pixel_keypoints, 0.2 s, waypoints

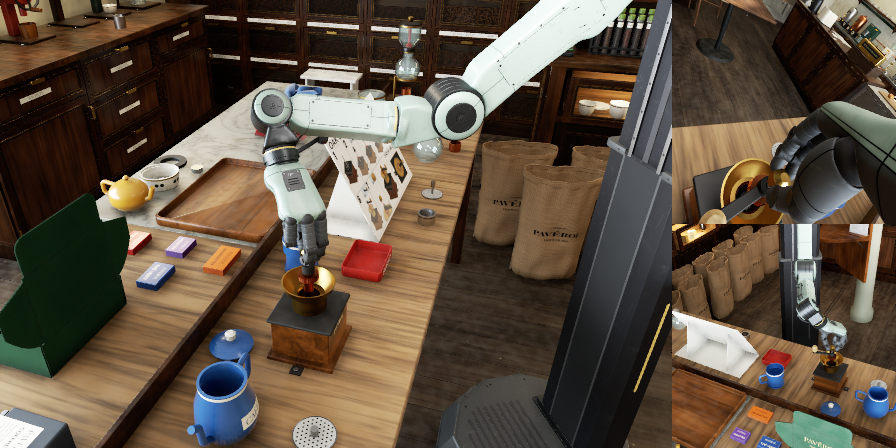R -54 49 1047, 0 86 51, 39 48 -79, 17, tips 19 36 148, 31 71 149, 8 72 150, -13 52 67. Base. Camera 817, 0 -86 -52

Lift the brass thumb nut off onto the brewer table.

R469448497469529492473538503t499518494i499493498m500490496r500500500 B500500500
